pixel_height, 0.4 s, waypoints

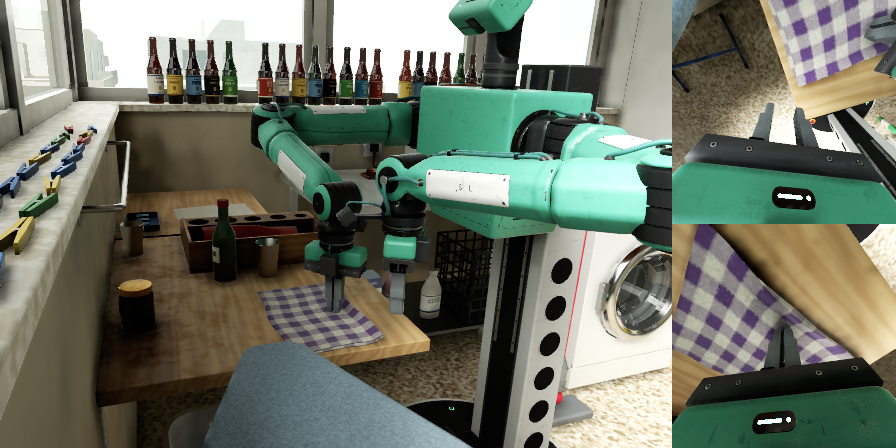R 11 436 925, 0 100 0, 94 0 -34, 3. L 112 360 786, 0 100 0, 17 0 98, 29. Camera 450, 1 28 96, 100 -3 0

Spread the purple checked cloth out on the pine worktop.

R339304012500500500504 L396300089
